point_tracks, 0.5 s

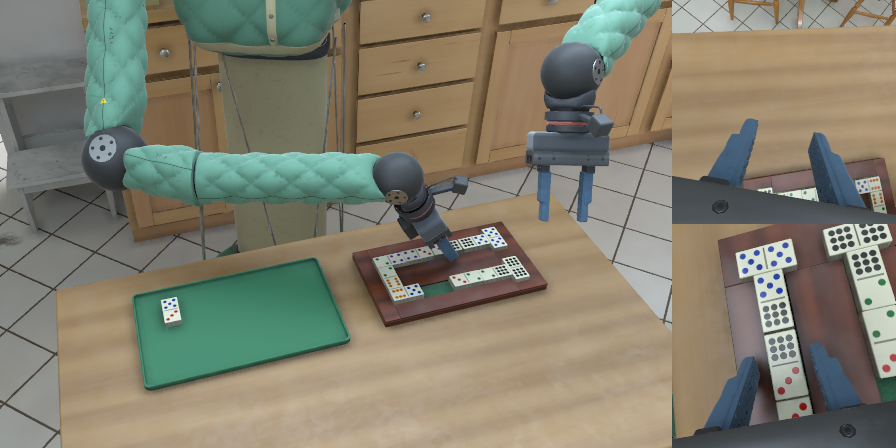R 203 38 1360, 48 55 68, 30 63 -72, 47. L 342 -16 1099, -2 99 14, -100 -2 1, 47. Camera 1809, 1 -76 -65
0: (417.9, 207.1, 1.278)
1: (436.8, 232.1, 1.384)
2: (451.4, 255.3, 1.336)
10: (567.1, 132.0, 1.083)
11: (539.9, 211.9, 1.099)
12: (584.3, 212.8, 1.099)

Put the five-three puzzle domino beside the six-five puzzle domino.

0: (399.2, 194.4, 1.252)
1: (421.1, 221.6, 1.356)
2: (433.9, 245.3, 1.308)
10: (567.3, 132.3, 1.083)
11: (540.1, 212.1, 1.099)
12: (584.5, 213.1, 1.099)
